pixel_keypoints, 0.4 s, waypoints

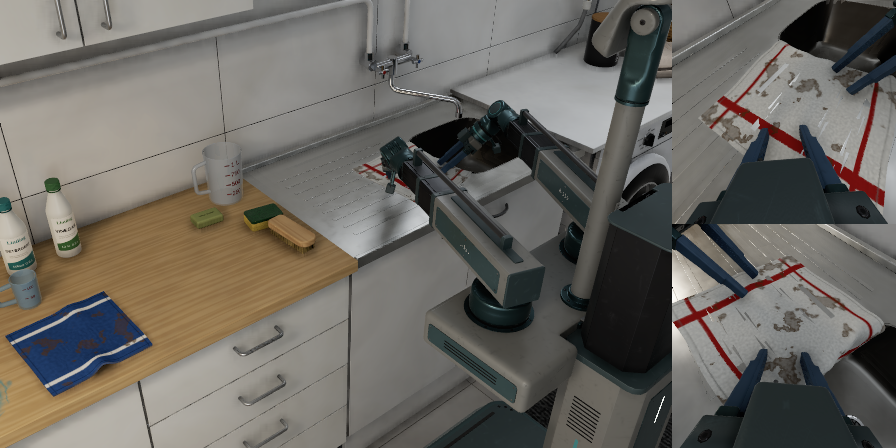R 332 -181 2182, -68 61 42, 1 -56 83, 48. L 190 -144 2112, 13 21 97, 98 11 -16, 44. Camera 1073, 0 -83 -55

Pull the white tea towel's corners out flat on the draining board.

R634374500606420500604404500 L560411504572433503551430503
